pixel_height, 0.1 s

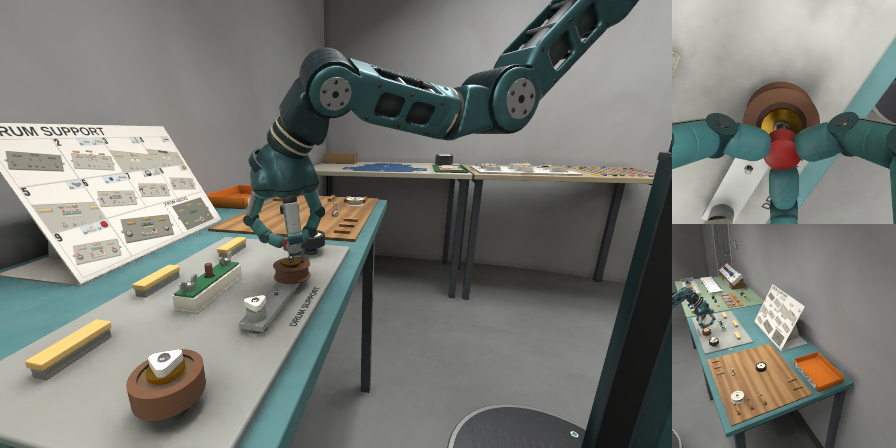R -70 172 462, 3 99 12, 97 0 -24, 16, tips 0 -18 136, 14 8 136, -12 7 136. Base. Camera 234, 0 28 96, 100 1 0

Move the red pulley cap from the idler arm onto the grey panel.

R290245066500500500485t500517488i479486479m520488480 B500500500
